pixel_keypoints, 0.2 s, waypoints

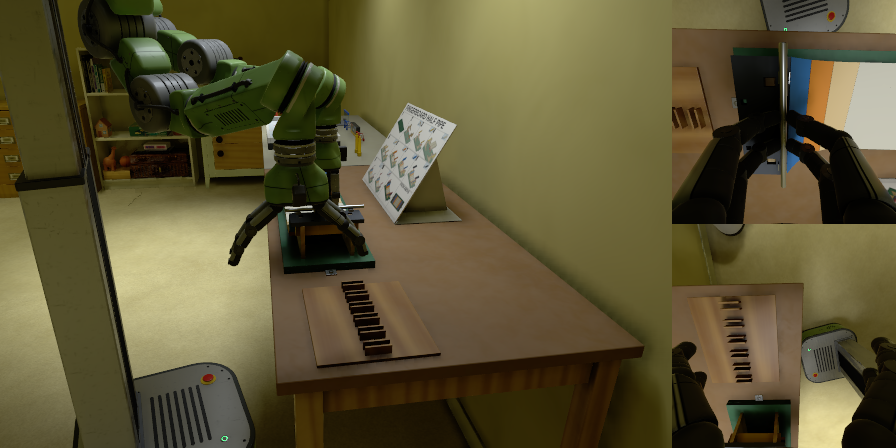R -58 50 728, 0 93 36, -99 6 -15, 126, tips 19 -96 131, 18 96 132, -18 96 133, -18 -96 132. L -25 -40 1061, 0 93 37, -15 -37 92, 3, tips 19 8 146, 18 -10 146, -18 -10 146, -18 9 146. Base. Camera 1259, 0 -93 -37

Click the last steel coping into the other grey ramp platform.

R459435500508542500414552500t500501500i500500500m500500500r500500500 L487394500487471498487475503t500499500i500501500m500501500r500499500 B500500500
